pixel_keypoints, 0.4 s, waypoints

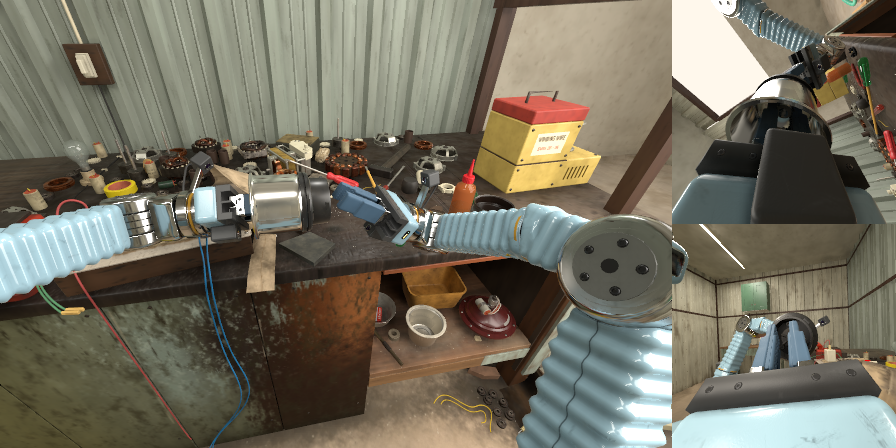R 15 -41 448, -79 -26 -55, -29 -64 71, 17. L -69 -31 438, 99 -11 8, -6 17 98, 20. Camera 416, 0 -82 -57

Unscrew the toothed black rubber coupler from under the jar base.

R567483485515464497505455508 L371472491454458477453477516
